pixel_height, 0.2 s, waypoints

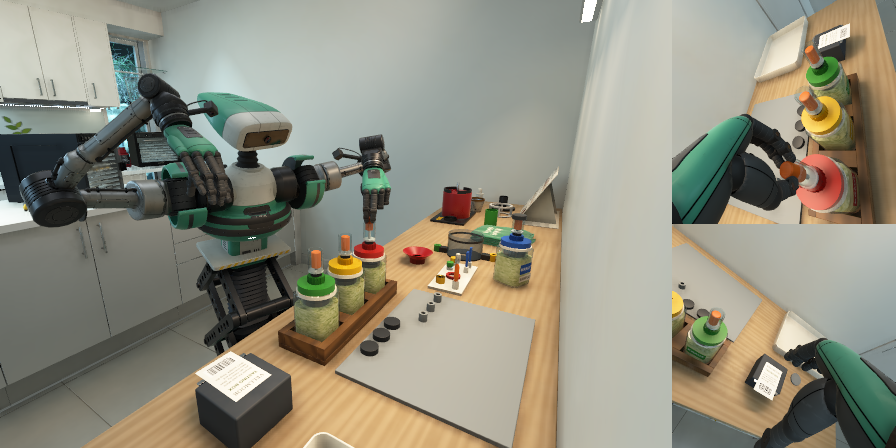R -259 125 672, -1 100 -1, 80 0 -60, 96, tips 15 -12 123, 21 106 124, 4 106 125, -13 107 122, -28 104 102. L 90 243 928, 1 100 0, 1 0 100, 15, tips 14 -30 124, 24 -59 125, 6 -60 125, -10 -42 56, -22 -42 51. Base. Camera 491, 0 27 96, 100 1 0

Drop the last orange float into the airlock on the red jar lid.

R206193366 L368216248500500500486t501493498i500503499m500502499r500500500l500500500 B500500500
